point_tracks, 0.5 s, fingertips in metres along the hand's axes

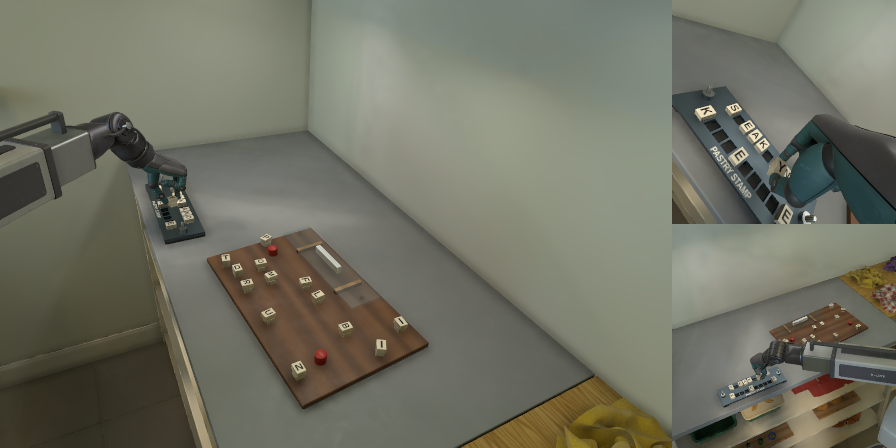R -407 -67 1147, -6 84 54, 73 -33 60, 2, tips 15 32 122, 15 64 122, 7 33 70, -7 29 64, -17 31 57. Base. Camera 654, 6 -84 -54
0: (163.4, 150.8, 1.083)
1: (166.0, 197.1, 1.141)
2: (174.3, 194.5, 1.154)
3 thumb: (0.015, 0.032, 0.122)
4 index: (0.015, 0.064, 0.122)
5 middle: (0.007, 0.033, 0.070)
6 ring: (-0.007, 0.029, 0.064)
7 little: (-0.017, 0.031, 0.057)
base: (0.000, 0.000, 0.000)

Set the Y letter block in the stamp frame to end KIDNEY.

0: (154.4, 151.3, 1.102)
1: (157.6, 196.1, 1.163)
2: (165.9, 194.6, 1.171)
3 thumb: (0.017, 0.048, 0.117)
4 index: (0.018, 0.048, 0.119)
6 ring: (-0.008, 0.029, 0.063)
7 little: (-0.016, 0.030, 0.058)
